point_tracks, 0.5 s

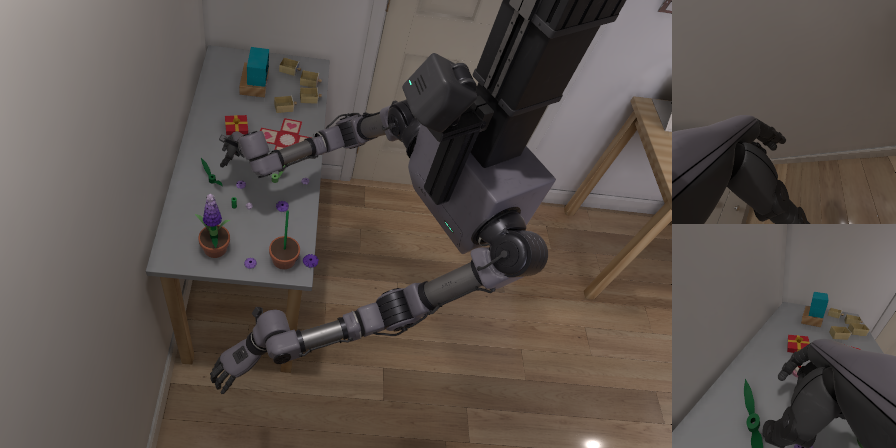R -356 -218 1868, -58 50 64, 7 -76 65, 35, tips 15 12 124, 23 80 126, 5 44 75, -11 40 66, -27 38 60. L -281 400 1612, -12 58 80, 88 -32 36, 96, tips 15 12 123, 26 -105 124, 5 -106 125, -16 -106 122, -40 -102 103. Base. Camera 2296, 11 -58 -80
0: (242.3, 132.9, 1.791)
1: (222.8, 161.1, 1.850)
2: (226.1, 149.4, 1.886)
3: (0.015, 0.012, 0.124)
4: (0.023, 0.080, 0.126)
5: (0.005, 0.044, 0.075)
6: (-0.011, 0.040, 0.066)
7: (-0.027, 0.038, 0.060)
10: (232.8, 349.3, 1.515)
11: (253.4, 358.7, 1.632)
12: (214.1, 375.5, 1.591)
13: (0.015, 0.012, 0.123)
14: (0.026, -0.105, 0.124)
15: (0.005, -0.106, 0.125)
16: (-0.016, -0.106, 0.122)
17: (-0.040, -0.102, 0.103)
base: (0.000, 0.000, 0.000)

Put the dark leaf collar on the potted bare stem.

0: (227.9, 146.5, 1.809)
1: (211.8, 170.6, 1.886)
2: (219.3, 161.5, 1.916)
3: (0.015, 0.015, 0.124)
4: (0.023, 0.079, 0.126)
5: (0.005, 0.043, 0.074)
6: (-0.011, 0.039, 0.066)
7: (-0.027, 0.038, 0.059)
10: (232.8, 349.4, 1.515)
11: (253.4, 358.8, 1.632)
12: (214.0, 375.6, 1.591)
